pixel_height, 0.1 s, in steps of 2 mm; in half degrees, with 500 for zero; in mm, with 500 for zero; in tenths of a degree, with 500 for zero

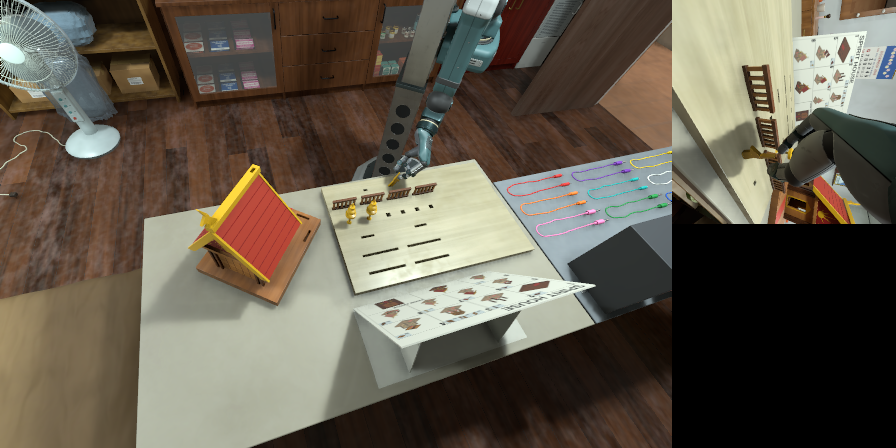R 259 701 665, -68 71 -19, 28 0 -96, 9, tips 15 30 124, 15 64 126, 6 43 74. Base. Camera 1588, 7 84 54, 100 -8 0

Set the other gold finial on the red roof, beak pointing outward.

R397175434500500500499t500499500i500500500m500500500 B500500500
